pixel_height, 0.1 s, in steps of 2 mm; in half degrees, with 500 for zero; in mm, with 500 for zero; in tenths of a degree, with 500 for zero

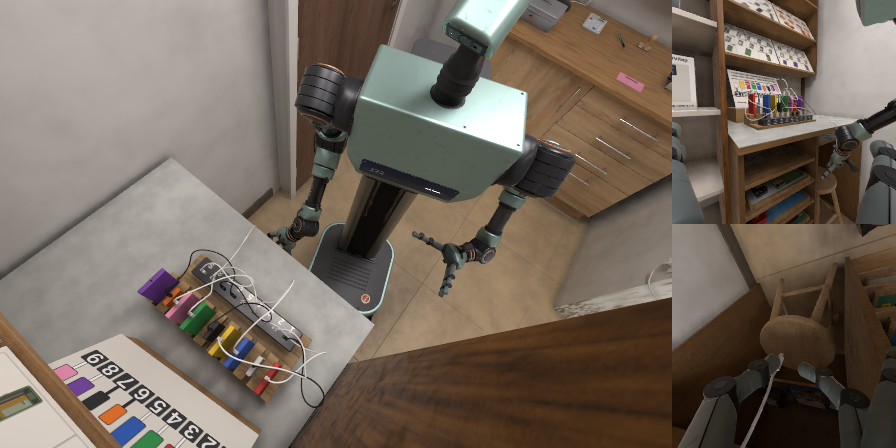R -112 1192 452, -55 84 -3, 54 32 -78, 59, tips 0 -13 146, 12 104 128, -12 23 147. L 388 901 315, -94 -20 -28, -29 5 95, 126, tips 0 96 132, 12 -103 128, -12 -103 128. Base. Camera 1848, 11 90 43, 99 -12 0

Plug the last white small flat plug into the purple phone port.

R270247327500500500499t500500500i500500500m500500500 L425261474500500500500t500500500i500500500m500500500 B500500500
